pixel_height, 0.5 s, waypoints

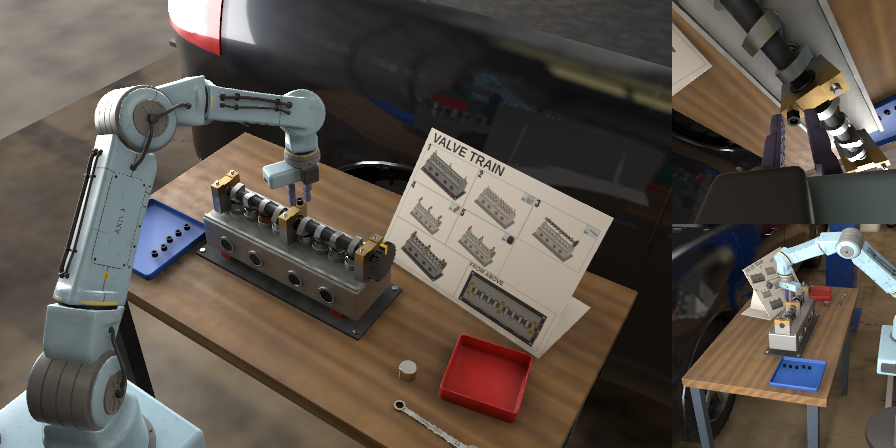R -67 838 1092, 1 100 0, -89 1 -45, 21. Base. Camera 1030, 0 64 77, 100 0 0

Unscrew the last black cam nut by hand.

R302198192501617500500 B500500500
